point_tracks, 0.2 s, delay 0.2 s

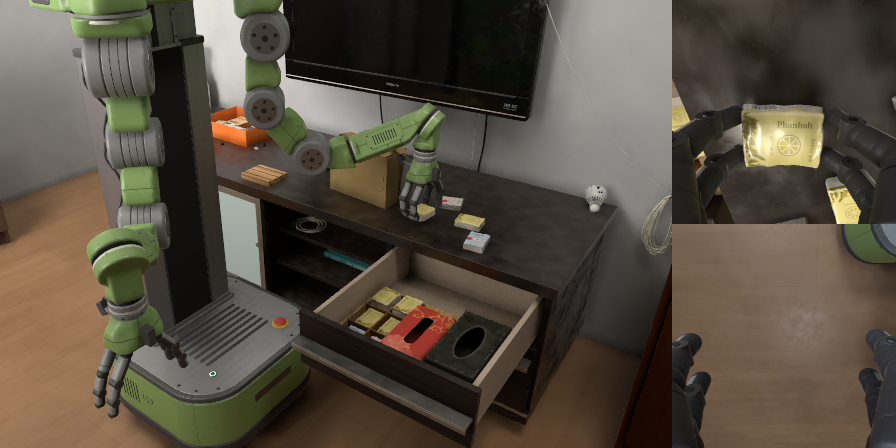R -337 273 1028, 0 88 47, 59 -38 71, 126, tips 18 -74 147, 18 74 147, -18 74 147, -18 -74 147. L 234 -39 1617, 0 88 47, 74 -32 59, 62, tips 18 40 147, 18 -39 147, -18 -39 147, -18 39 147. Base. Camera 1271, 0 -88 -47
0: (131.1, 324.0, 0.972)
1: (105.9, 403.9, 0.977)
2: (175.2, 356.3, 1.080)
3: (0.018, -0.074, 0.147)
4: (0.018, 0.074, 0.147)
5: (-0.018, 0.074, 0.147)
6: (-0.018, -0.074, 0.147)
10: (422.9, 168.4, 1.561)
11: (429.6, 204.3, 1.642)
12: (410.0, 213.5, 1.593)
13: (0.018, 0.040, 0.147)
14: (0.018, -0.039, 0.147)
15: (-0.018, -0.039, 0.147)
16: (-0.018, 0.039, 0.147)
base: (0.000, 0.000, 0.000)

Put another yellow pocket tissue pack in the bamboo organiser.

0: (130.9, 324.2, 0.972)
1: (105.8, 404.0, 0.977)
2: (175.1, 356.4, 1.080)
10: (408.6, 175.6, 1.479)
11: (415.2, 212.9, 1.560)
12: (396.4, 223.0, 1.510)
13: (0.018, 0.038, 0.147)
14: (0.018, -0.037, 0.147)
15: (-0.018, -0.037, 0.147)
16: (-0.018, 0.037, 0.147)
